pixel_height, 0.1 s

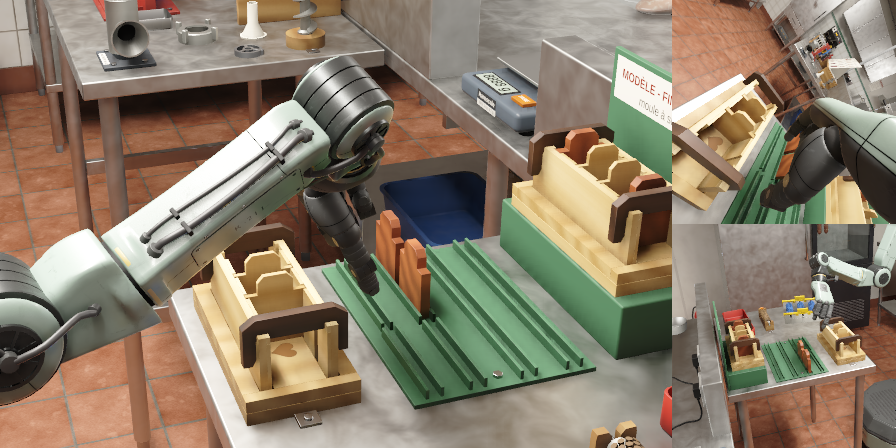R 10 566 1048, 29 95 14, -35 -3 93, 58, tips 19 2 149, 19 105 150, 8 52 90, -13 49 80. Base. Camera 694, 0 45 89, 100 0 0

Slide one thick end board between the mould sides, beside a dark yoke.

R373240123497502505489t500508500i500489500m500500500r500500500
